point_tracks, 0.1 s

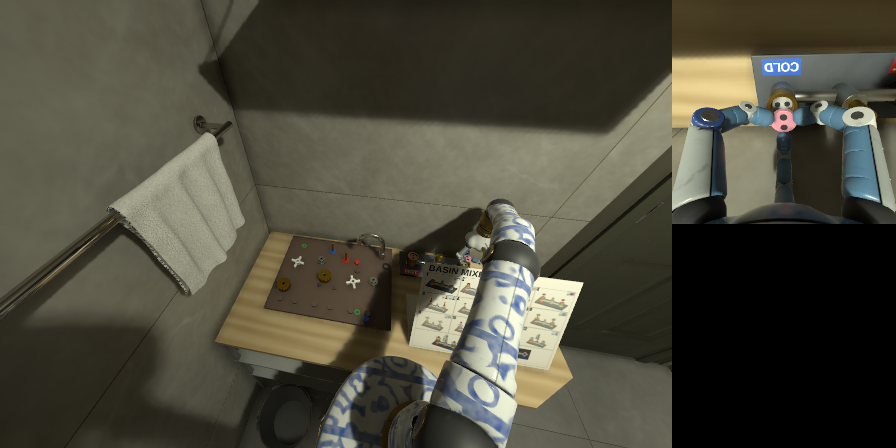R 512 135 916, -2 71 71, -75 -47 46, 24, tips 0 -20 132, 18 9 133, -16 10 132. Base. Camera 834, 0 -71 -71
0: (480.2, 237.0, 0.831)
1: (472.0, 260.5, 0.906)
2: (460.7, 254.5, 0.926)
3: (0.000, -0.020, 0.132)
4: (0.018, 0.009, 0.133)
5: (-0.016, 0.010, 0.132)
base: (0.000, 0.000, 0.000)

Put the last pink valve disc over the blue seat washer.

0: (480.1, 237.6, 0.834)
1: (470.3, 260.0, 0.912)
2: (462.7, 256.0, 0.925)
3: (0.000, -0.018, 0.131)
4: (0.014, 0.007, 0.131)
5: (-0.013, 0.008, 0.131)
